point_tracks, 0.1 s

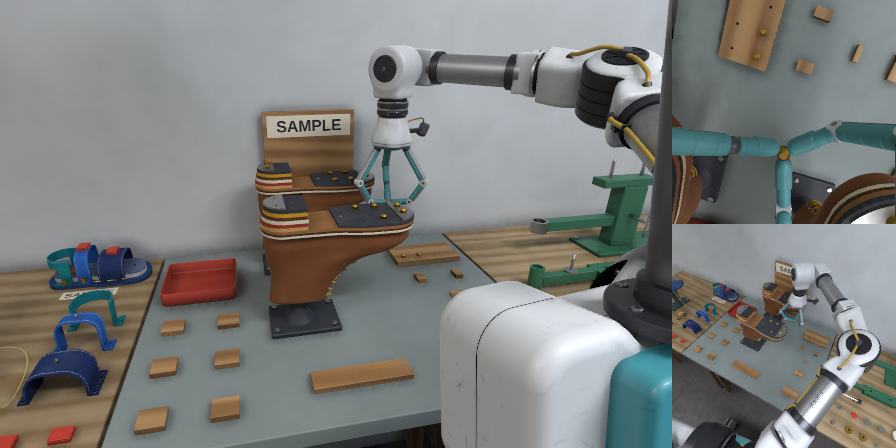R 110 -21 905, 0 92 39, 0 39 -92, 9, tips 0 -11 167, 9 5 167, -10 5 167. Base. Camera 485, 0 -93 -38
0: (389.3, 157.2, 0.859)
1: (386.1, 210.4, 0.918)
2: (387.6, 215.4, 0.892)
3: (0.000, -0.011, 0.167)
4: (0.009, 0.005, 0.167)
5: (-0.010, 0.005, 0.167)
base: (0.000, 0.000, 0.000)

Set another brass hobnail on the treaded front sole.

0: (380.8, 141.5, 0.796)
1: (378.3, 200.6, 0.851)
2: (379.2, 204.0, 0.833)
3: (0.000, -0.009, 0.166)
4: (0.006, 0.003, 0.166)
5: (-0.007, 0.004, 0.165)
